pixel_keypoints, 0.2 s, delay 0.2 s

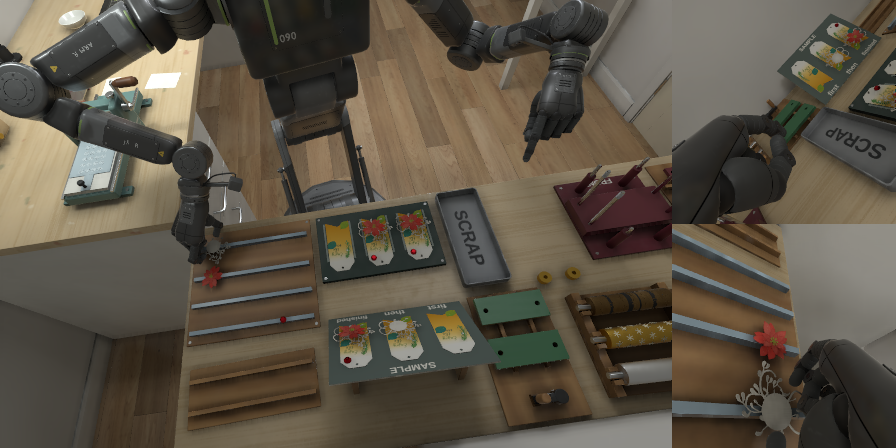R -300 56 850, 9 52 85, -32 82 -47, 30, tips 16 16 107, 16 78 108, 6 43 74, -9 40 66, -21 39 60. L 409 -170 734, 0 71 70, 32 -67 67, 0, tips 33 -78 94, 29 -110 122, 6 -40 64, -10 -38 59, -22 -38 55. Base. Camera 747, -9 -50 -86

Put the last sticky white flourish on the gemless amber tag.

R355497509382520509371550505t500501500i500500500m500500499r500500500l500500500 L719292500694373500695380500t500500500i500500500m500500500r500500500l500500500 B500500500
